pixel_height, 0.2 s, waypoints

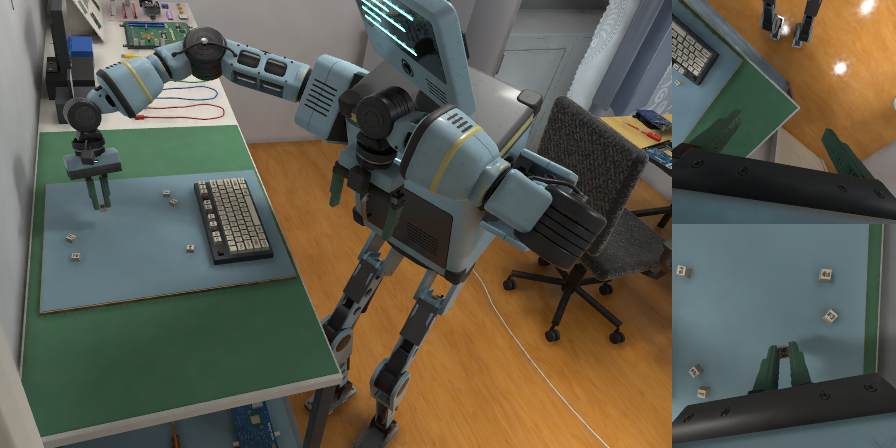R -423 856 1027, 18 94 -28, -84 0 -54, 15. L 139 601 773, 0 100 0, 77 0 -64, 110. Base. Camera 925, 10 63 77, 99 -16 0

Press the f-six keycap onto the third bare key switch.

R115200076500455499486 L360215324 B500500500
